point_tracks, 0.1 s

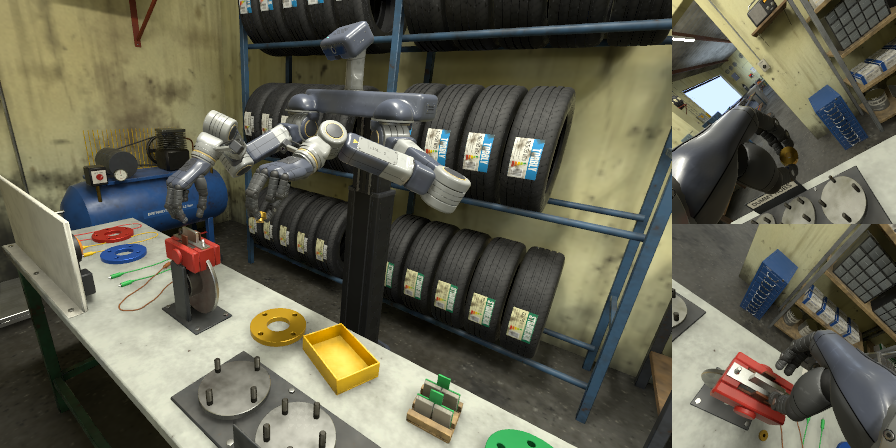R -362 -23 864, -4 94 34, -61 24 -75, 29, tips 14 25 124, 23 69 125, 6 69 125, -10 41 66, -21 39 59. L -150 -21 695, -31 95 -3, 52 20 83, 19, tips 15 -30 124, 23 -64 125, 6 -63 125, -10 -43 56, -22 -42 51. Base. Camera 1379, 5 -94 -34
0: (184.8, 165.9, 0.823)
1: (199.0, 211.6, 0.882)
2: (180.7, 216.1, 0.845)
3: (0.014, 0.025, 0.124)
4: (0.023, 0.069, 0.125)
5: (0.006, 0.069, 0.125)
6: (-0.010, 0.041, 0.066)
7: (-0.021, 0.039, 0.059)
10: (279.3, 156.2, 0.699)
11: (266.9, 214.7, 0.711)
12: (253.5, 210.4, 0.679)
13: (0.015, -0.030, 0.124)
14: (0.023, -0.064, 0.125)
15: (0.006, -0.063, 0.125)
16: (-0.010, -0.043, 0.056)
17: (-0.022, -0.042, 0.051)
base: (0.000, 0.000, 0.000)

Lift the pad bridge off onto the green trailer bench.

0: (183.7, 168.8, 0.819)
1: (197.6, 214.5, 0.879)
2: (179.3, 219.0, 0.842)
3: (0.015, 0.025, 0.124)
6: (-0.010, 0.041, 0.065)
7: (-0.021, 0.039, 0.060)
10: (279.3, 156.0, 0.699)
11: (264.4, 213.6, 0.705)
12: (256.1, 211.0, 0.685)
13: (0.017, -0.044, 0.120)
14: (0.022, -0.055, 0.123)
15: (0.006, -0.057, 0.123)
17: (-0.021, -0.042, 0.051)
